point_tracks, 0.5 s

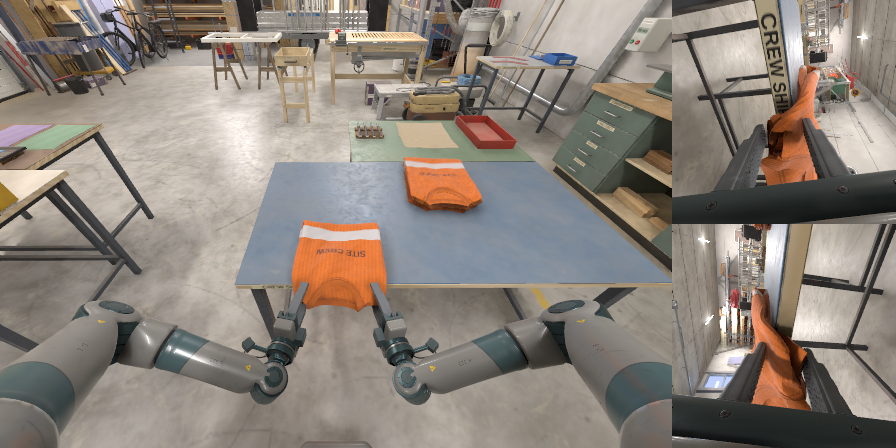R 116 211 776, -20 -55 81, 0 83 56, 49. L -95 211 776, 21 -55 81, 0 -83 -56, 51. Base. Head 0 43. Camera 1470, 0 -73 -68
0: (387.9, 327.1, 0.678)
1: (374.2, 284.6, 0.756)
2: (372.3, 299.8, 0.795)
10: (289.8, 326.8, 0.679)
11: (302.8, 284.1, 0.756)
12: (304.5, 299.9, 0.796)
base: (0.000, 0.000, 0.000)
head: (0.000, 0.750)

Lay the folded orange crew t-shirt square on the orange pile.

0: (387.9, 324.2, 0.678)
1: (374.8, 277.1, 0.745)
2: (371.7, 301.8, 0.807)
10: (289.7, 324.3, 0.677)
11: (302.3, 277.1, 0.744)
12: (304.8, 301.9, 0.806)
head: (0.000, 0.751)
